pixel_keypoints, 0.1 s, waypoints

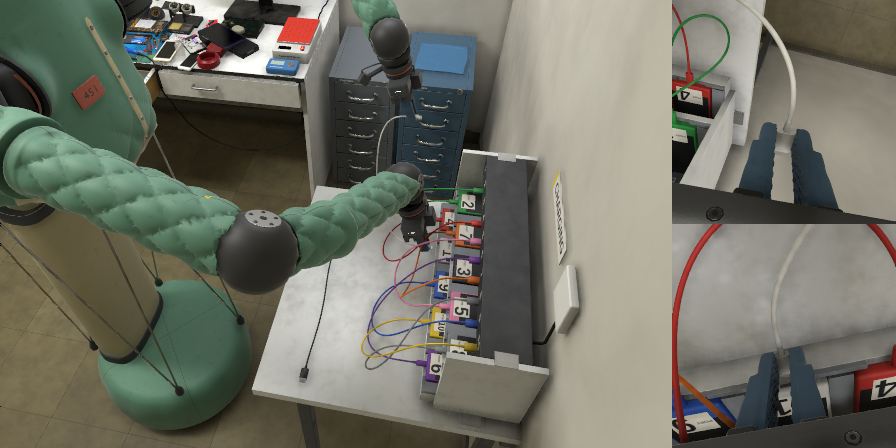R 213 48 1303, 33 66 68, 20 -75 63, 11. L 188 -274 1339, 33 66 67, 20 -75 63, 15. Base. Camera 1080, -3 -65 -76

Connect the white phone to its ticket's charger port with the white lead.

R579482496590536499591527494 L562273500575331496573338503 B500500500
